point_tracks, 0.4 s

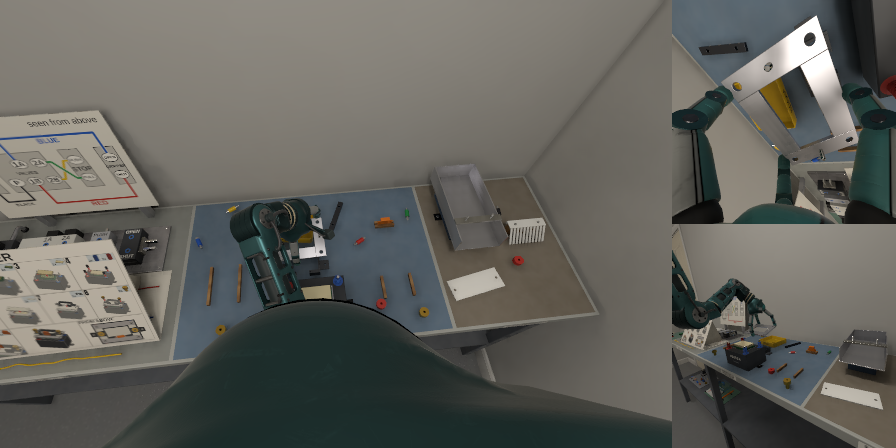R -109 18 795, -7 25 97, -79 58 -21, 130, tips 0 -72 154, 68 39 153, -61 35 155. Base. Camera 1688, 0 -52 -86
0: (289.4, 217.6, 0.680)
1: (316.1, 213.4, 0.811)
2: (268.1, 247.5, 0.780)
3: (0.000, -0.072, 0.154)
4: (0.068, 0.039, 0.153)
5: (-0.061, 0.035, 0.155)
base: (0.000, 0.000, 0.000)

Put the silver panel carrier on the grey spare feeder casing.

0: (303.1, 249.9, 0.640)
1: (329.8, 254.2, 0.765)
2: (282.9, 286.1, 0.726)
3: (0.000, -0.069, 0.154)
4: (0.055, 0.032, 0.156)
5: (-0.054, 0.031, 0.155)
